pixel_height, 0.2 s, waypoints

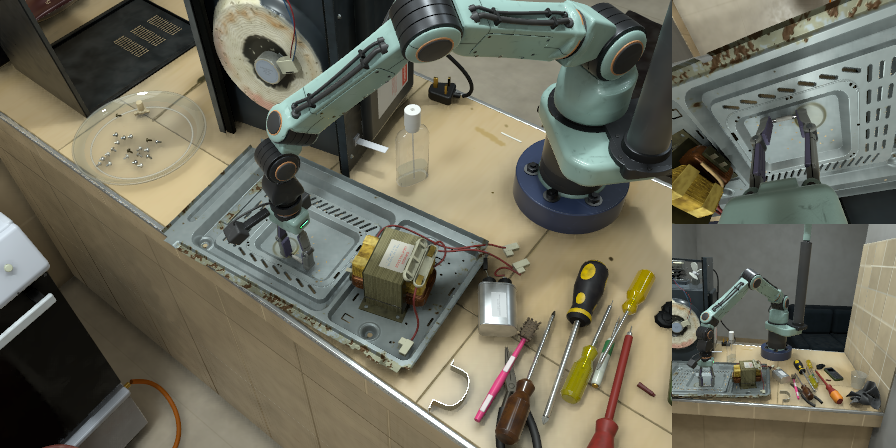R -128 852 651, 0 100 0, -79 0 61, 32. Camera 873, -6 77 64, 100 8 0

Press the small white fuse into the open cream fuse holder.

R296252021500500500490
